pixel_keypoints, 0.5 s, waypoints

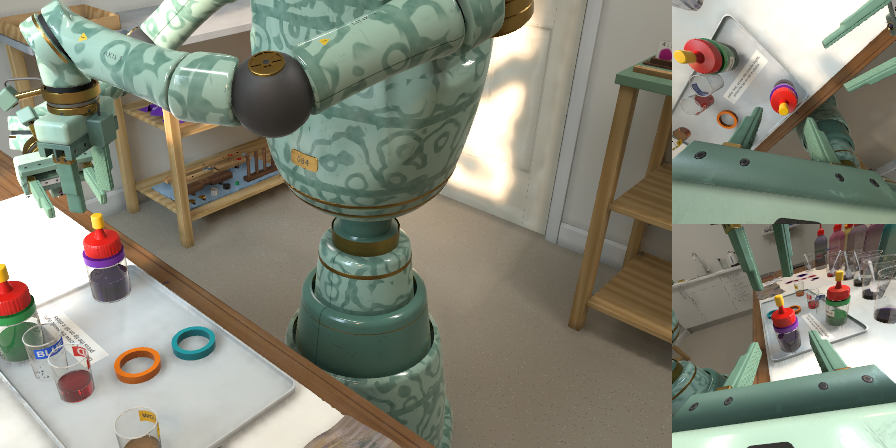R -399 -34 1024, 57 59 -58, -81 29 -51, 67. L -335 -44 913, 0 87 49, 25 -48 84, 58. Base. Camera 588, 0 -87 -50

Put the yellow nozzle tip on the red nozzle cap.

R216403500269454500212477500 L229247459266364467228401456 B500500500
